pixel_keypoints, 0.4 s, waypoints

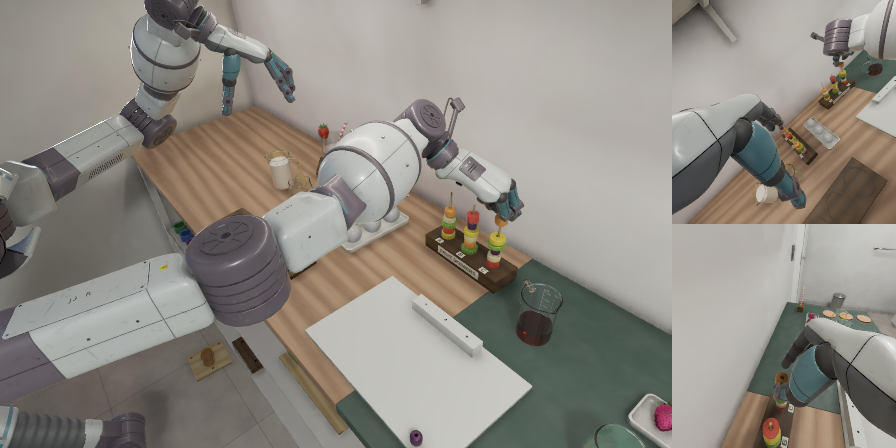R 338 -31 912, 49 51 70, 54 45 -71, 17, tips 22 32 153, 23 83 155, 9 55 86. L -173 -274 990, 11 79 60, -94 28 -19, 119, tips 21 14 152, 30 -130 154, 6 -130 154. Base. Camera 756, -11 -79 -60

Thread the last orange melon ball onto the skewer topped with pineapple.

R648425497658473493668481500t500508500i501493500m499499507 L410233500 B500500500
